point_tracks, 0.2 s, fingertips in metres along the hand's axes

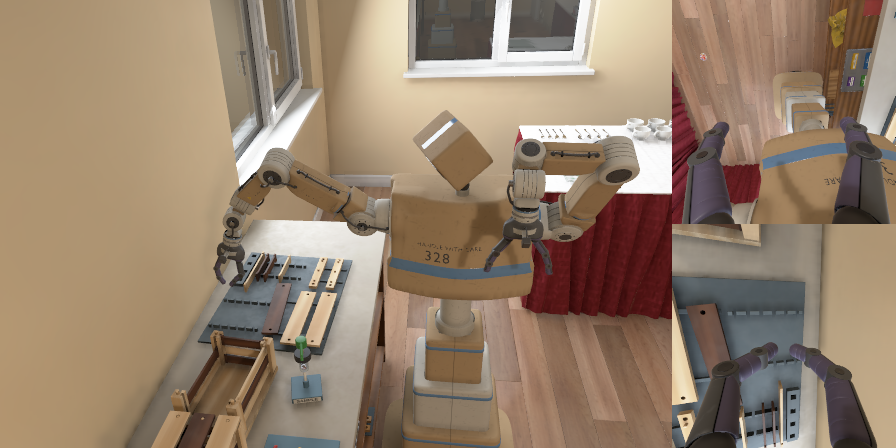R -360 191 1875, -17 89 43, -96 -25 13, 13, tips 0 -15 147, 0 14 147. L 455 111 1408, 6 86 51, -99 -3 17, 126, tips 0 75 146, 0 -74 147. Base. Camera 1271, -6 -86 -50
0: (230.2, 249.0, 1.823)
1: (231.3, 281.6, 1.872)
2: (222.2, 279.0, 1.877)
3 thumb: (0.000, -0.015, 0.147)
4 index: (0.000, 0.014, 0.147)
10: (522.3, 226.2, 1.348)
11: (487.0, 266.1, 1.421)
12: (547.8, 268.6, 1.396)
13 thumb: (0.000, 0.075, 0.146)
14 index: (0.000, -0.074, 0.147)
base: (0.000, 0.000, 0.000)

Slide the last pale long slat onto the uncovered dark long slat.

0: (236.3, 242.1, 1.882)
1: (237.6, 272.4, 1.940)
2: (228.7, 269.8, 1.943)
10: (522.3, 226.1, 1.348)
11: (487.0, 266.1, 1.421)
12: (547.8, 268.6, 1.396)
